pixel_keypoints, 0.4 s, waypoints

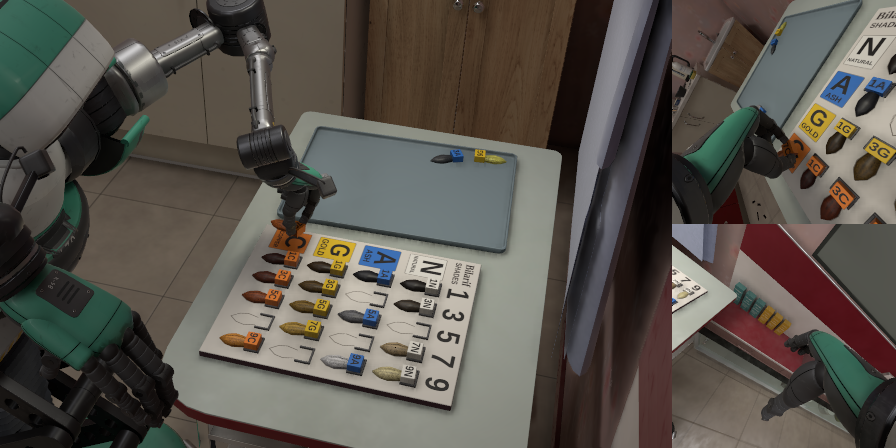R -211 145 813, -2 79 62, 97 18 -19, 96, tips 15 -12 123, 21 106 124, 4 106 125, -13 107 122, -28 104 102. L -62 -1 1436, -16 76 63, -55 46 -70, 9, tips 15 -29 124, 15 -62 125, 7 -45 63, -10 -42 56, -22 -42 51. Base. Camera 950, 2 -79 -62

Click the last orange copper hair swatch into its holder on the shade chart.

R252589500216714500329754500 L447488427433590426437579424t503477492i504523491r500500501l500500500 B500500500
